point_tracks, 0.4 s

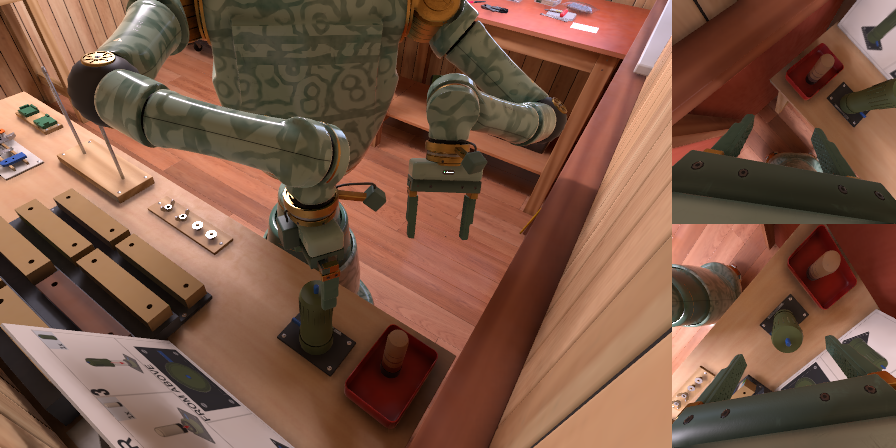R -33 70 620, -1 73 69, 39 64 -67, 110. L 174 12 706, -3 95 31, -100 -3 -1, 80. Base. Camera 1531, 3 -70 -71
0: (310.7, 210.2, 0.538)
1: (298.5, 241.0, 0.663)
2: (329.2, 302.8, 0.577)
10: (444.7, 160.2, 0.668)
11: (407.5, 229.1, 0.705)
12: (465.6, 230.9, 0.706)
base: (0.000, 0.000, 0.000)

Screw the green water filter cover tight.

0: (269.6, 143.5, 0.576)
1: (275.6, 202.2, 0.689)
2: (298.8, 236.5, 0.581)
10: (444.1, 159.9, 0.668)
11: (407.0, 228.8, 0.705)
12: (465.2, 230.6, 0.706)
